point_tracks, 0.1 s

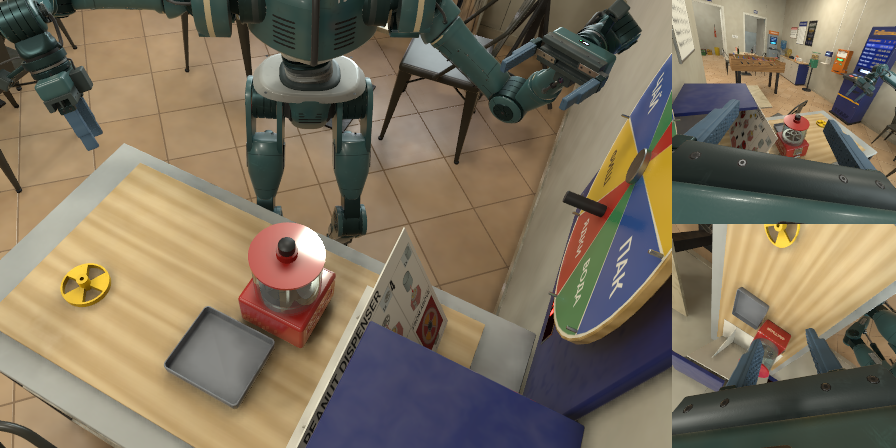R -438 -159 919, 27 78 57, -27 -50 82, 55. L 323 -228 821, -79 51 -33, -61 -63 49, 110. Base. Camera 1037, 6 -57 -82
0: (52.3, 71.8, 0.851)
1: (88.9, 142.7, 0.888)
2: (93.8, 127.5, 0.950)
10: (583.3, 51.2, 0.860)
11: (504.8, 61.8, 0.852)
12: (569.3, 102.0, 0.789)
base: (0.000, 0.000, 0.000)

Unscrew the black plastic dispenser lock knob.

0: (65.0, 76.5, 0.856)
1: (103.1, 145.8, 0.896)
2: (104.8, 130.6, 0.956)
10: (583.0, 51.6, 0.860)
11: (504.5, 62.2, 0.852)
12: (569.0, 102.4, 0.789)
